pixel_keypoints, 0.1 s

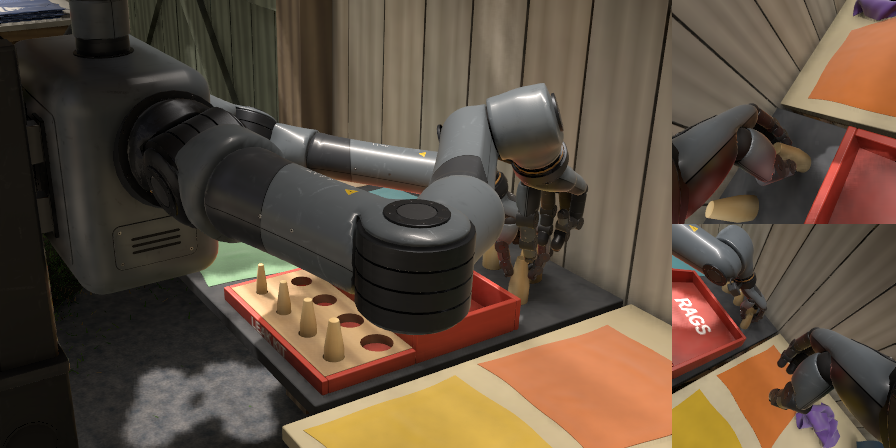R 264 25 1159, 0 92 40, 63 -31 71, 34, tips 17 21 124, 26 72 125, 6 72 125, -13 40 67. L 305 74 1486, -1 91 42, -100 0 -3, 19, tips 16 -29 123, 25 -66 125, 6 -63 124, -13 -40 60. Base. Camera 722, 0 -92 -40

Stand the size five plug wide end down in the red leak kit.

R711397500t499499500i500500500r500500500 L689465500675564500689564500t501489497i499507498m500505498r500499497 B500500500
